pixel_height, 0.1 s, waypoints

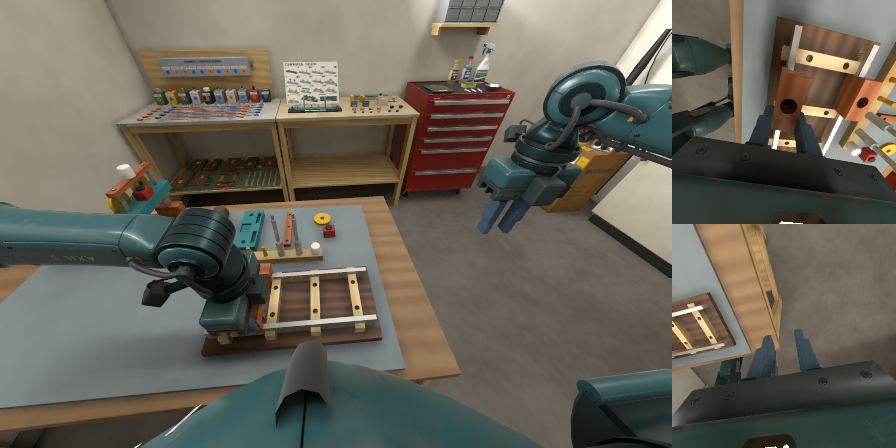R 286 273 295, 0 100 0, 100 0 8, 30. L -149 389 185, 0 100 9, -4 -9 100, 29. Base. Camera 511, 0 67 74, 100 0 0

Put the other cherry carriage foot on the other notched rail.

R495224237501500500500 L251318113500497500491 B500499500
